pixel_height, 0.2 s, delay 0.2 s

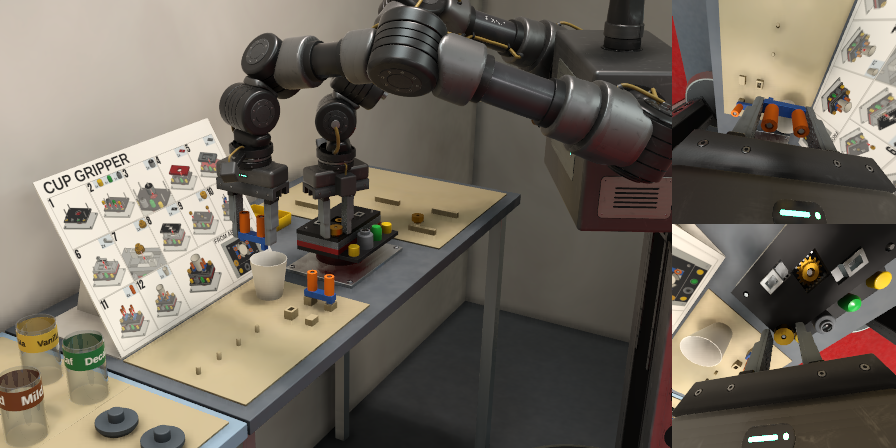R -1 636 1525, 0 100 0, 87 0 50, 33. L -134 578 1369, 0 100 0, -85 0 52, 55. Base. Camera 728, 0 38 92, 100 0 0

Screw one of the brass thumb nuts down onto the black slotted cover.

R335227093500435500481 L254232150500500500494 B500500500
